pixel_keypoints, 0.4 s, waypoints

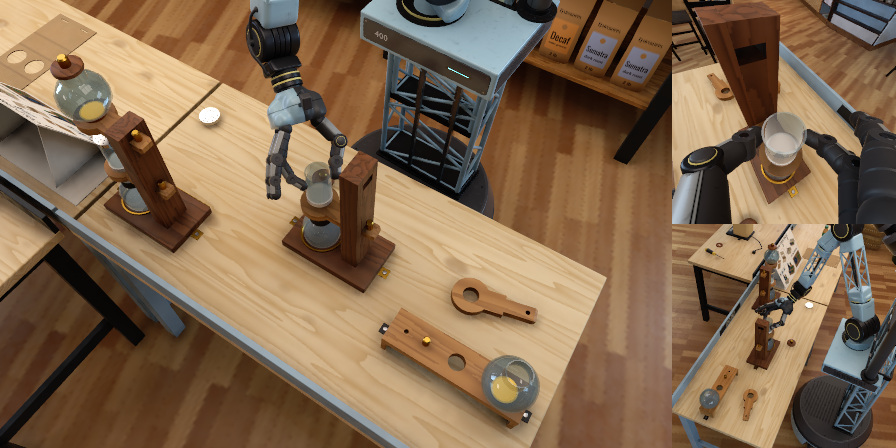R -39 -99 1080, 30 94 14, -92 33 -21, 48, tips 0 -37 176, 30 95 177, 0 34 178, -30 94 176. Camera 1116, -2 -52 -86

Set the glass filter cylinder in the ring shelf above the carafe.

R461345508492424506468436509t500514497i500500500m500479494r500501499
